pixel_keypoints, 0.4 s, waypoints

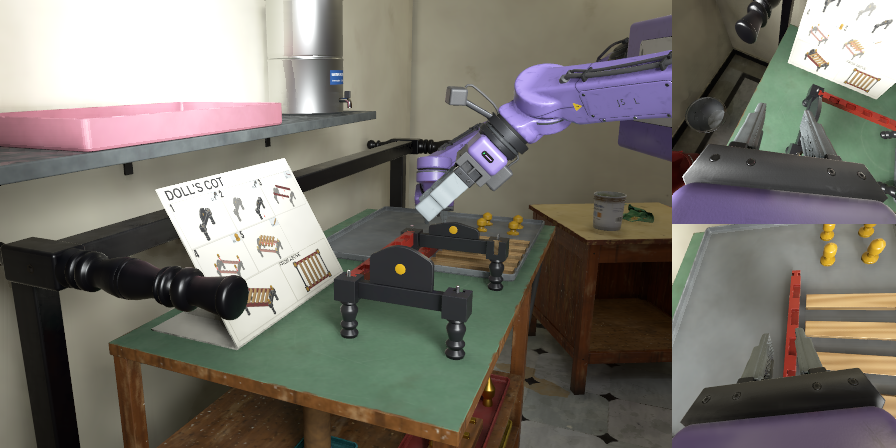R 261 -16 1512, 17 52 84, 97 6 -23, 33. L 135 -28 833, -68 66 33, 22 -24 95, 50. Base. Camera 1204, -1 -97 -25

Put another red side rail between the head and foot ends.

R594462528593498525612500519 L655382500 B500500500
